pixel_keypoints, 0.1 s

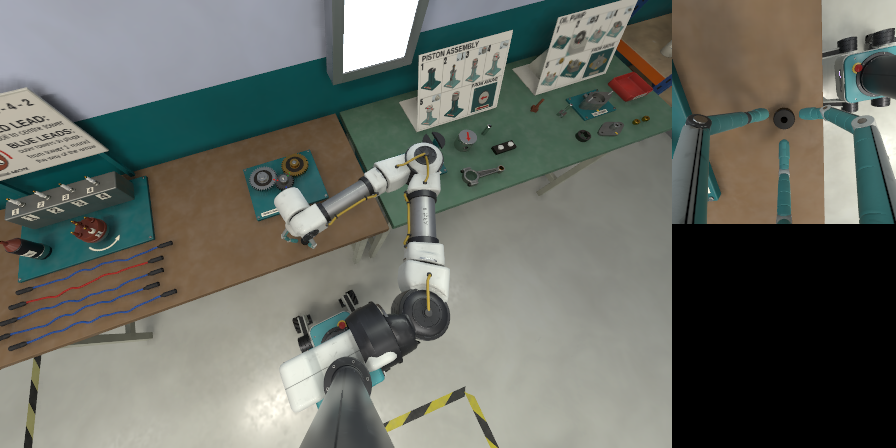R -119 55 967, 0 36 93, -28 90 -35, 47, tips 0 -30 199, 26 15 199, -26 15 199. Base. Camera 959, 0 -36 -93

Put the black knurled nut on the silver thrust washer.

R464507521471509520465537516i500500500m500500500 B500500500
